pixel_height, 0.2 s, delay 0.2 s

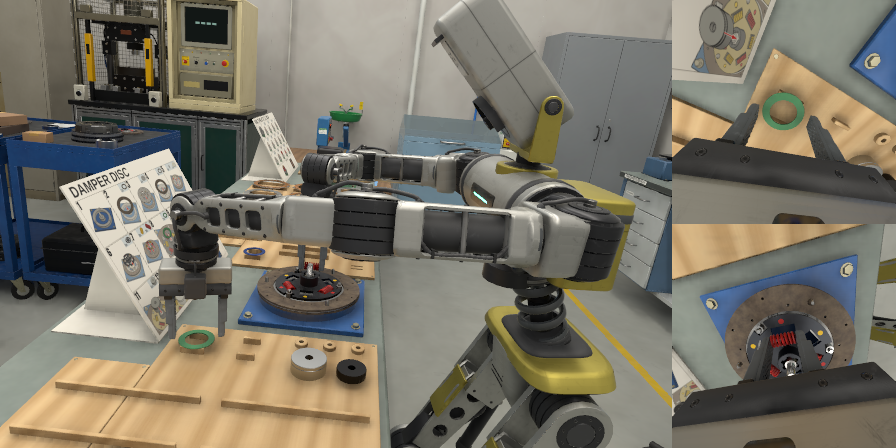R -21 392 946, 0 100 1, 100 0 -6, 33. L -200 424 701, 0 100 0, 98 0 22, 68. Base. Camera 457, 2 30 95, 100 -8 0

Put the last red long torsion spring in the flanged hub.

R311266058500500500491 L196328033500500500501 B500500500
